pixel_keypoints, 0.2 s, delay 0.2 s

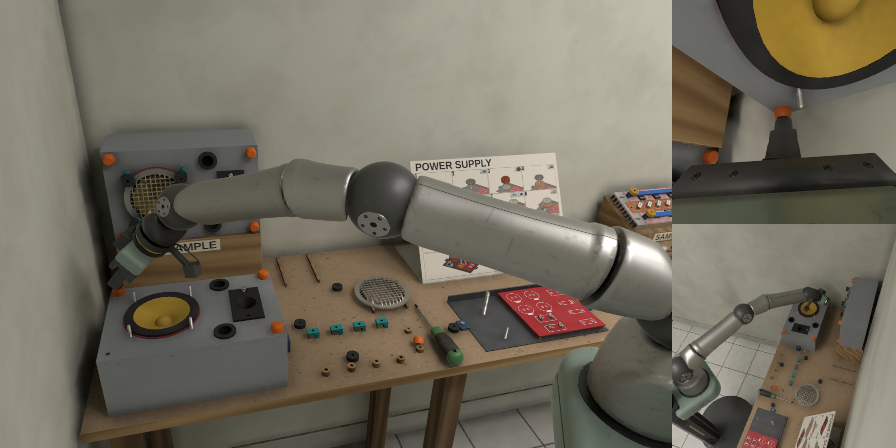R -405 106 920, -67 60 44, -18 44 -88, 0. Base. Camera 670, 4 -89 -45

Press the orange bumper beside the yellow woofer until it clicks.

R313538508287592508281601508 B500500500
